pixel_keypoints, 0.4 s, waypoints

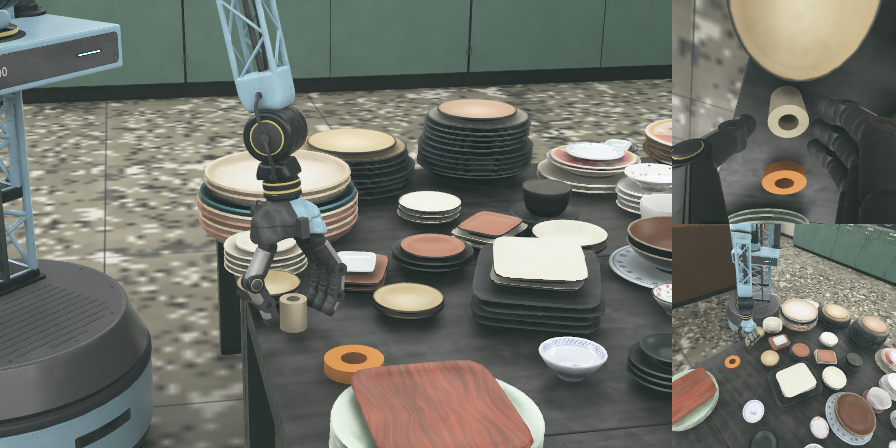R -65 128 1786, 10 97 24, 86 -21 47, 65, tips 0 -46 176, 30 43 178, 0 42 178, -30 42 178. Camera 779, 0 -94 -34

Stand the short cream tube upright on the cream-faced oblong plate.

R447505509427619512480605505t500499500i500500500m500500500r500500500
